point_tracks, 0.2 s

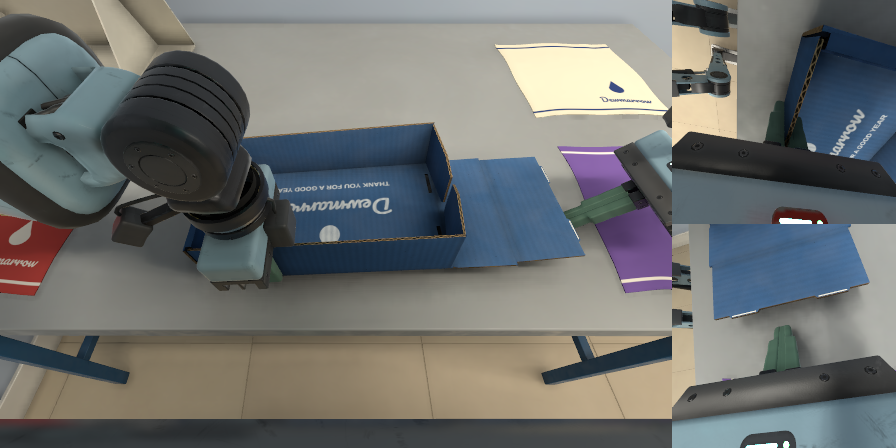R 320 -7 418, -64 42 64, 0 -83 55, 0. L -76 54 371, 10 55 83, -1 -83 56, 2. Base. Head 0 56. Camera 364, 0 -56 -83
0: (694.2, 170.8, 0.341)
1: (574.6, 224.0, 0.412)
2: (568.3, 211.9, 0.423)
10: (234.6, 209.3, 0.271)
11: (272.3, 259.9, 0.377)
12: (270.3, 277.0, 0.364)
base: (0.000, 0.000, 0.000)
head: (0.000, 0.979)

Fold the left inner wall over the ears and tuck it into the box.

0: (677.2, 172.1, 0.343)
1: (560.9, 224.9, 0.414)
2: (555.1, 212.7, 0.425)
10: (234.3, 209.3, 0.271)
11: (272.2, 260.6, 0.376)
12: (270.4, 276.1, 0.365)
